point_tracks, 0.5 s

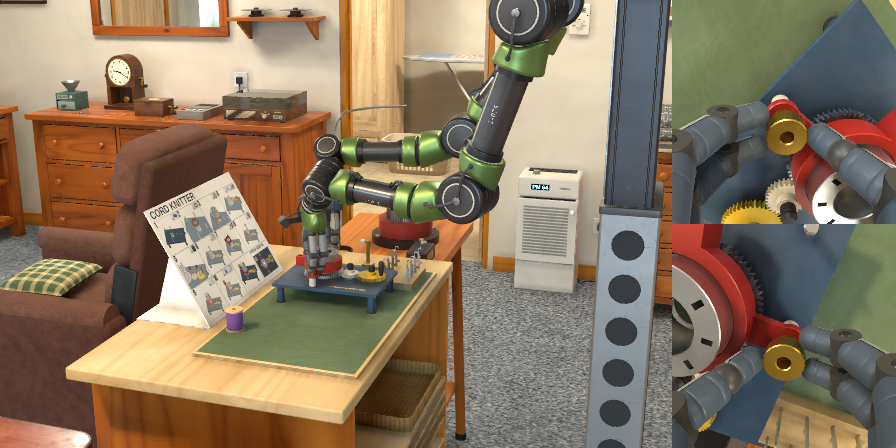R -6 51 2269, 1 99 17, -9 -17 98, 23, tips 0 -22 145, 12 18 147, -12 18 147. L -55 91 2131, -2 93 37, -33 -35 88, 24, tips 0 23 145, 12 -18 147, -12 -17 146. Base. Camera 795, -1 -96 -28
0: (332.0, 196.0, 2.249)
1: (333.4, 245.1, 2.248)
2: (332.0, 241.8, 2.291)
3: (0.000, -0.022, 0.145)
4: (0.012, 0.018, 0.147)
5: (-0.012, 0.018, 0.147)
10: (311.9, 214.0, 2.087)
11: (308.7, 258.0, 2.151)
12: (314.5, 265.3, 2.112)
13: (0.000, 0.023, 0.145)
14: (0.012, -0.018, 0.147)
15: (-0.012, -0.017, 0.146)
base: (0.000, 0.000, 0.000)

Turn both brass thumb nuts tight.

0: (332.8, 196.2, 2.249)
1: (332.8, 244.5, 2.257)
2: (333.4, 242.8, 2.280)
3: (0.000, -0.010, 0.142)
4: (0.012, 0.009, 0.144)
5: (-0.012, 0.009, 0.144)
10: (311.3, 214.5, 2.087)
11: (310.6, 259.6, 2.144)
12: (312.2, 263.7, 2.123)
13: (0.000, 0.011, 0.141)
14: (0.012, -0.008, 0.144)
15: (-0.012, -0.008, 0.144)
